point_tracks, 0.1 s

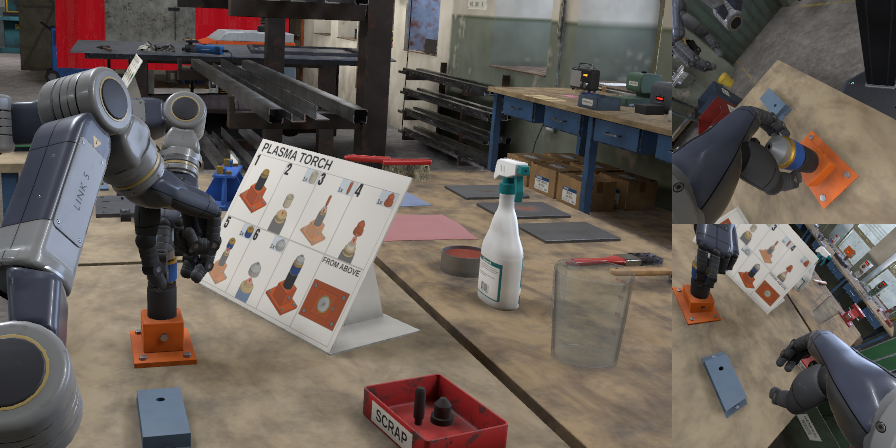R -183 57 1002, -1 96 29, 65 -21 73, 31, tips 15 24 124, 23 69 125, 6 70 126, -10 40 66, -21 39 60. L -259 64 1307, -5 97 25, -1 -25 97, 51, tips 15 -14 124, 23 -79 126, 6 -80 125, -10 -41 63, -21 -39 56. Base. Camera 527, 4 -97 -25
0: (170.4, 170.3, 0.968)
1: (156.9, 278.3, 0.984)
2: (191.7, 267.0, 1.021)
3: (0.015, 0.024, 0.124)
4: (0.023, 0.069, 0.125)
5: (0.006, 0.070, 0.126)
6: (-0.010, 0.040, 0.066)
7: (-0.021, 0.039, 0.060)
10: (160.8, 187.5, 1.277)
11: (165.4, 259.1, 1.342)
12: (156.7, 273.4, 1.273)
13: (0.015, -0.014, 0.124)
14: (0.023, -0.079, 0.126)
15: (0.006, -0.080, 0.125)
16: (-0.010, -0.041, 0.063)
17: (-0.021, -0.039, 0.056)
base: (0.000, 0.000, 0.000)

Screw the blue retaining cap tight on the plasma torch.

0: (169.2, 169.5, 0.969)
1: (155.9, 277.4, 0.985)
2: (190.7, 266.1, 1.022)
3: (0.015, 0.023, 0.124)
5: (0.006, 0.070, 0.125)
7: (-0.022, 0.039, 0.059)
10: (159.4, 187.0, 1.278)
11: (154.7, 259.1, 1.339)
12: (166.5, 272.5, 1.277)
13: (0.015, -0.013, 0.124)
16: (-0.010, -0.040, 0.065)
17: (-0.021, -0.039, 0.057)
